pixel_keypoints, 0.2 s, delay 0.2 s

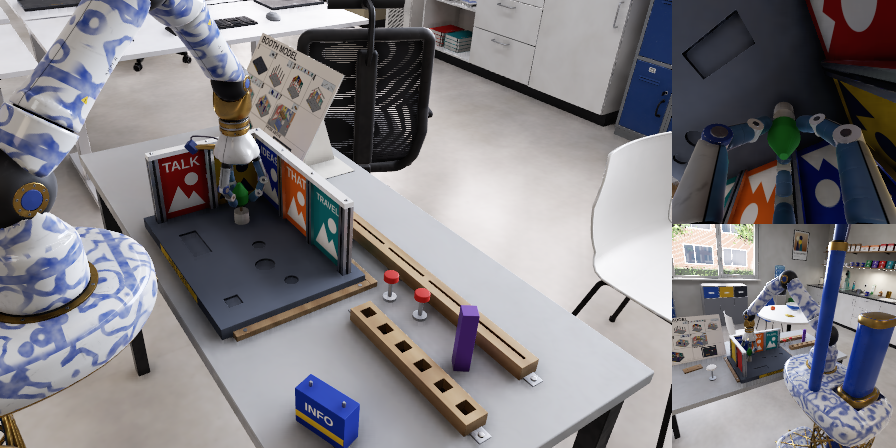R -204 -61 1294, -1 84 54, 45 -48 75, 32, tips 0 -24 147, 21 12 146, -21 12 147. Base. Camera 735, 2 -84 -54

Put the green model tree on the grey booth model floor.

R399360488395448486411430491t500494500i505502500m495503500 B500500500
